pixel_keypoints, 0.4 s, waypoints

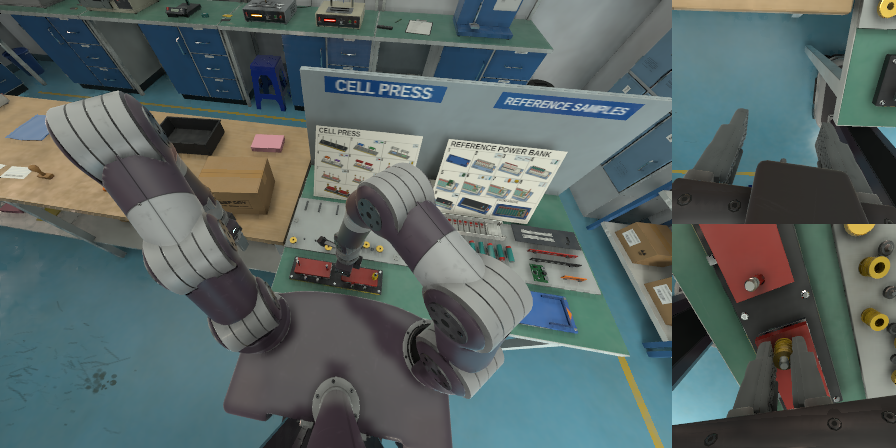R 33 158 774, 0 52 85, 32 -81 50, 18. L -330 60 725, 0 52 85, 95 28 -16, 67. Base. Camera 1640, 0 -53 -85

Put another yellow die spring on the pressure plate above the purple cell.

R510548511508573513510562506 L381497500 B500500500
